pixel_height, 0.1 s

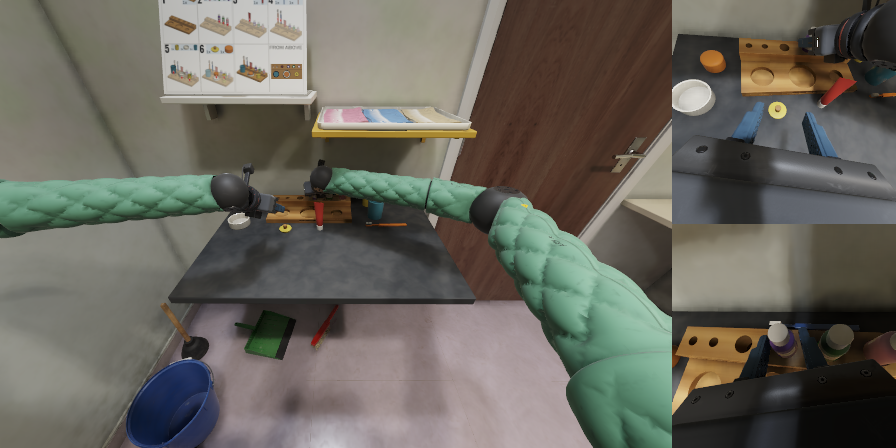R -85 445 862, -20 64 74, 97 0 26, 40. L -205 374 623, 21 64 74, 96 0 -28, 55. Base. Head 0 34. Camera 512, 0 57 82, 100 0 0

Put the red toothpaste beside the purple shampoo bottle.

R315192069500500500500 L272207139 B500500500
